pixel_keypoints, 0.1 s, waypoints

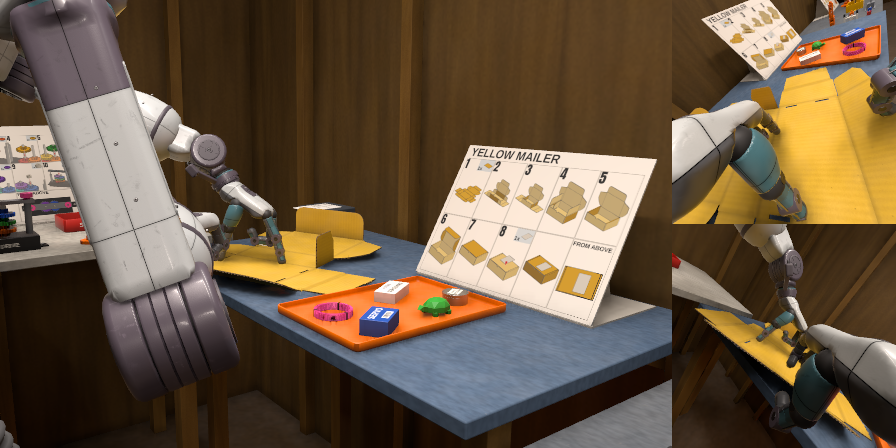R -248 89 1290, 17 79 59, 33 -61 72, 29, tips 24 24 133, 25 93 135, 8 55 93. L -189 71 1470, -4 100 4, -99 -4 16, 85, tips 21 14 151, 22 -128 153, 9 -54 93. Base. Camera 362, 0 -98 -19

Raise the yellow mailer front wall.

R356495501369577503380556500t499500499i500500500m500500500 L420476502396552501433559503t500498500i500514503m500500500 B500500500
